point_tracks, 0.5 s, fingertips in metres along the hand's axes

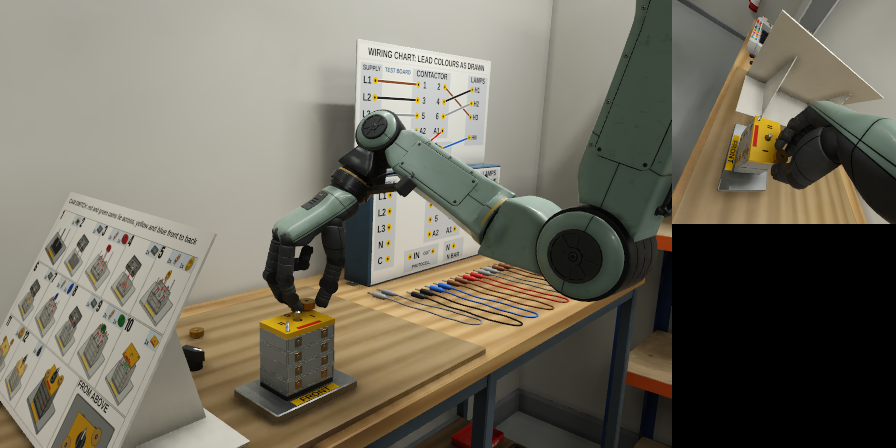R -42 108 803, -2 98 20, -94 5 -35, 22, tips 19 35 149, 31 76 150, 8 76 150, -13 49 79. Base. Camera 399, 2 -98 -19
0: (307.9, 216.1, 0.780)
1: (320.3, 295.1, 0.811)
2: (292.9, 297.8, 0.796)
3 thumb: (0.019, 0.035, 0.149)
4 index: (0.031, 0.076, 0.150)
5 middle: (0.008, 0.076, 0.150)
6 ring: (-0.013, 0.049, 0.079)
base: (0.000, 0.000, 0.000)

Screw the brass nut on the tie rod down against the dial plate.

0: (307.0, 216.1, 0.782)
1: (316.7, 294.4, 0.815)
2: (296.2, 298.6, 0.794)
3 thumb: (0.020, 0.038, 0.149)
4 index: (0.031, 0.074, 0.150)
5 middle: (0.008, 0.074, 0.149)
6 ring: (-0.013, 0.049, 0.080)
